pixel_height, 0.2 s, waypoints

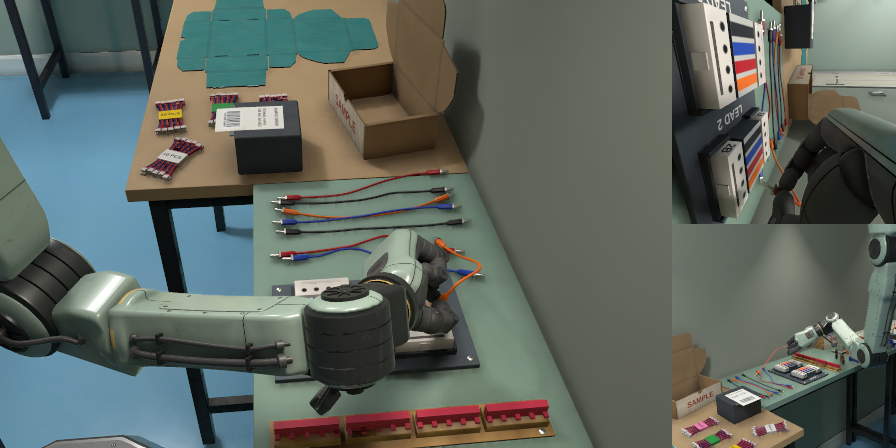R 132 557 535, 73 62 29, -30 -10 95, 0, tips 23 45 129, 25 66 131, 8 54 76, -14 51 68. Base. Camera 633, 0 64 77, 100 -1 0

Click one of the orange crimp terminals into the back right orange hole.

R447302072499500500500t500508497i502490493m500499501r500500500 B500500500
